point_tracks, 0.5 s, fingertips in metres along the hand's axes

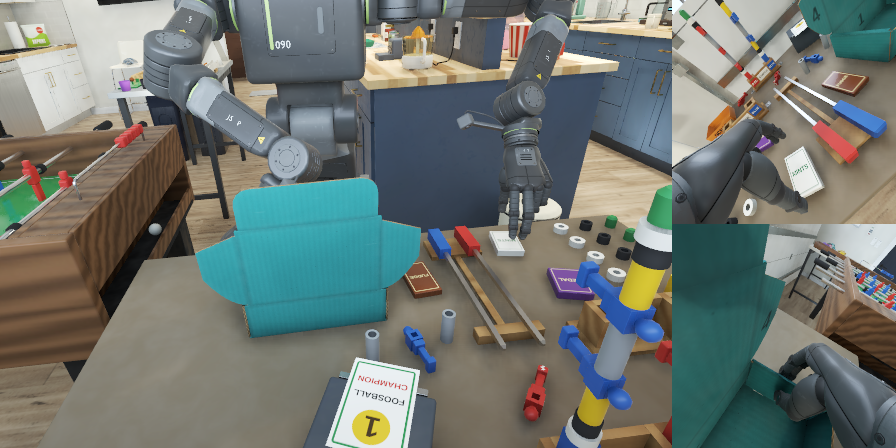R -138 109 655, 12 95 27, -98 16 -12, 7, tips 14 35 123, 22 58 124, 7 57 123, -10 43 57, -22 42 51. L 337 -10 779, 5 88 47, 10 -47 88, 92, tips 15 7 125, 24 -100 126, 6 -100 125, -10 -41 66, -21 -39 60. Base. Camera 450, -5 -87 -48
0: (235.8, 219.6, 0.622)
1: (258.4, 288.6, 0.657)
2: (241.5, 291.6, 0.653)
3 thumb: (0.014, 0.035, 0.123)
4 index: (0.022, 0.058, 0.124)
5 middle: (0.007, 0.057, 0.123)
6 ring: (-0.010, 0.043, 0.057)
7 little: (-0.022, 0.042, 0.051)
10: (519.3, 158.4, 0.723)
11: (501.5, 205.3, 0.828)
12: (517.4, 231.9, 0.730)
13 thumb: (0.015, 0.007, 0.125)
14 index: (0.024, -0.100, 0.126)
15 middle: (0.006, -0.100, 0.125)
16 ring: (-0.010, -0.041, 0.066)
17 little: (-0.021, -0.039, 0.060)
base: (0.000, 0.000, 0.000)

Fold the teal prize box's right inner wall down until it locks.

0: (208.4, 221.7, 0.637)
1: (228.6, 289.8, 0.670)
2: (216.5, 291.4, 0.669)
3 thumb: (0.019, 0.064, 0.109)
4 index: (0.021, 0.045, 0.119)
5 middle: (0.006, 0.046, 0.118)
6 ring: (-0.010, 0.043, 0.056)
10: (503.5, 166.0, 0.699)
11: (489.4, 213.3, 0.803)
12: (498.7, 241.8, 0.707)
13 thumb: (0.015, 0.006, 0.125)
14 index: (0.023, -0.100, 0.126)
base: (0.001, 0.006, 0.074)
